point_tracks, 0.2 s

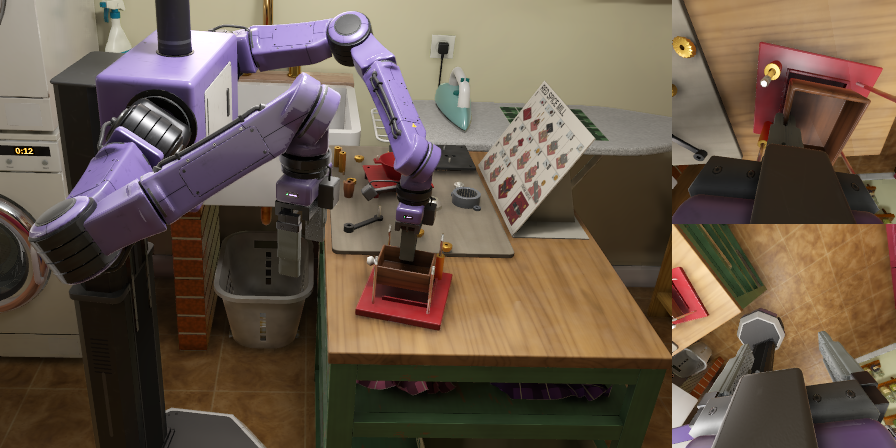R -47 35 1065, -4 88 48, -31 44 -84, 94. L 145 58 1518, -4 87 49, -26 46 -85, 4. Base. Camera 851, 4 -88 -48
0: (303.9, 171.0, 1.007)
1: (315.3, 229.8, 1.113)
2: (287.4, 267.7, 1.017)
10: (412.1, 199.3, 1.459)
11: (405.6, 254.8, 1.508)
12: (407.7, 248.9, 1.528)
base: (0.000, 0.000, 0.000)

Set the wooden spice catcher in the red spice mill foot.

0: (303.5, 171.0, 1.007)
1: (314.9, 229.8, 1.113)
2: (287.0, 267.7, 1.017)
10: (410.8, 209.3, 1.470)
11: (404.9, 263.7, 1.520)
12: (406.6, 258.7, 1.537)
